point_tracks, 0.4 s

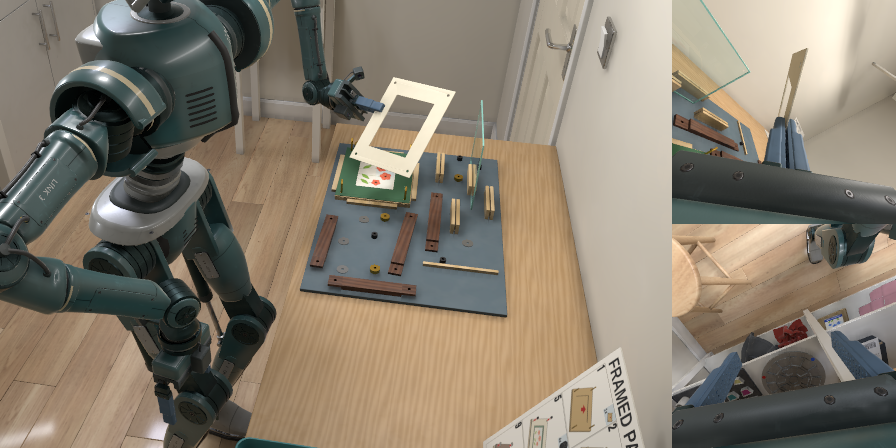R -256 288 1224, -4 79 61, 34 -56 75, 110. L 102 -269 1644, 71 31 -63, -51 -38 -77, 1. Base. Camera 1003, 4 -79 -61
0: (180.1, 341.6, 1.151)
1: (167.1, 418.5, 1.175)
2: (204.6, 362.8, 1.273)
10: (341.8, 97.2, 1.720)
11: (376.8, 105.0, 1.636)
12: (381.0, 109.6, 1.652)
base: (0.000, 0.000, 0.000)

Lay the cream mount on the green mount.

0: (180.3, 341.3, 1.151)
1: (167.3, 418.3, 1.175)
2: (204.8, 362.6, 1.273)
10: (315.0, 121.3, 1.753)
11: (354.8, 127.9, 1.686)
12: (356.8, 133.7, 1.701)
